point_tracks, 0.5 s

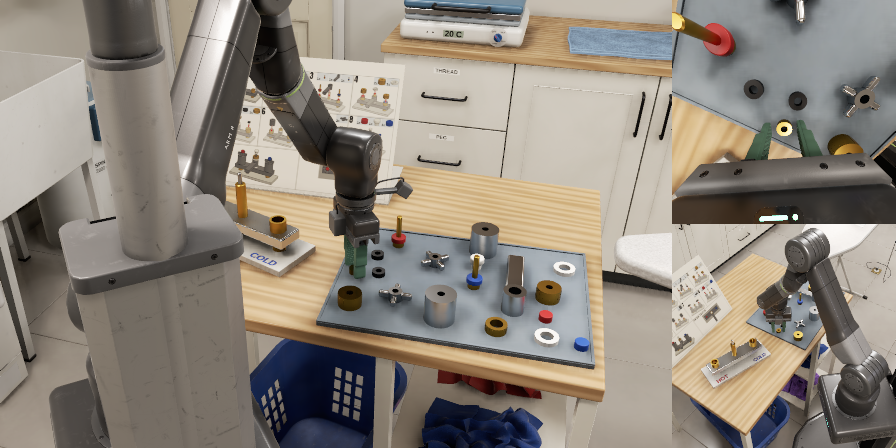R 35 74 1277, 0 86 51, 33 48 -81, 36. Base. Camera 737, 0 -86 -51
0: (354.8, 206.1, 1.216)
1: (348.8, 255.9, 1.300)
2: (359.6, 272.0, 1.254)
base: (0.000, 0.000, 0.000)

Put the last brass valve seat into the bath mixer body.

0: (355.1, 206.1, 1.215)
1: (351.6, 259.7, 1.288)
2: (357.1, 268.0, 1.265)
